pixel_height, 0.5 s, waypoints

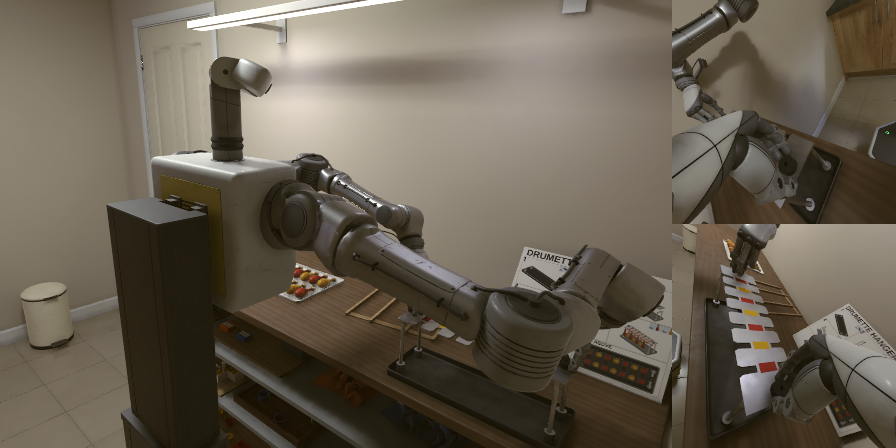R 494 514 801, -1 100 -2, -7 2 100, 20, tips 16 33 134, 26 70 135, 7 68 135, -10 44 65. L 214 514 1047, -1 100 3, -30 -3 95, 33, tips 15 -26 134, 25 -75 135, 7 -75 135, -11 -43 66. Base. Camera 691, 0 27 96, 100 -2 0

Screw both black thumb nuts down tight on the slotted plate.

R566361177500597499485t501511497i499494498m500496499r499502495 L412306177499409498502t500501500i500500501m500500501r500500505 B500500500
